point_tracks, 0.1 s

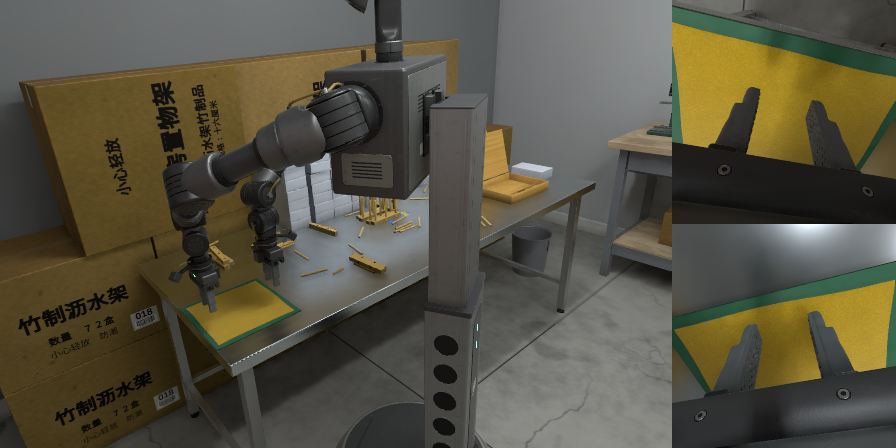R -204 176 1485, 7 92 39, 60 27 -75, 42. L -374 236 1370, 7 92 39, -61 -27 75, 42. Base. Camera 1549, -7 -92 -39
0: (266.4, 244.2, 1.439)
1: (266.5, 274.7, 1.509)
2: (276.2, 281.7, 1.462)
10: (200.6, 267.4, 1.323)
11: (204.0, 299.1, 1.393)
12: (212.5, 307.6, 1.347)
base: (0.000, 0.000, 0.000)

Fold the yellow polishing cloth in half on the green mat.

0: (266.3, 244.2, 1.439)
1: (266.4, 274.7, 1.508)
2: (276.1, 281.7, 1.462)
10: (200.5, 267.4, 1.324)
11: (203.8, 299.2, 1.393)
12: (212.2, 307.7, 1.346)
